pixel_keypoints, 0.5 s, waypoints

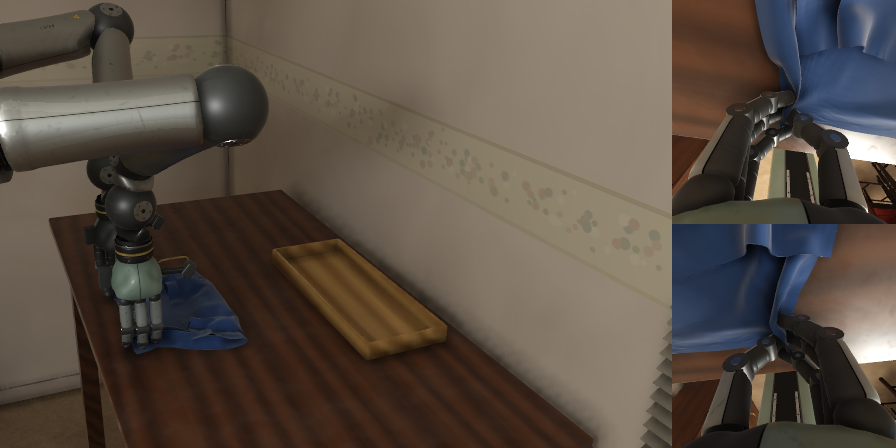R -324 187 1211, -4 93 37, 37 36 -86, 0, tips 0 -7 146, 23 1 146, 0 10 147, -23 -2 146. L -408 119 1374, -3 93 37, 54 33 -77, 0, tips 0 9 145, 23 2 144, 0 -8 147, -23 5 144. Base. Camera 649, 4 -93 -37

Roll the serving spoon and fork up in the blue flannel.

R302565499305658498307666498t500515493i500496498m500489497r500496498 L280500499287591499283585500t500487494i500501500m500511497r500500500 B500500500
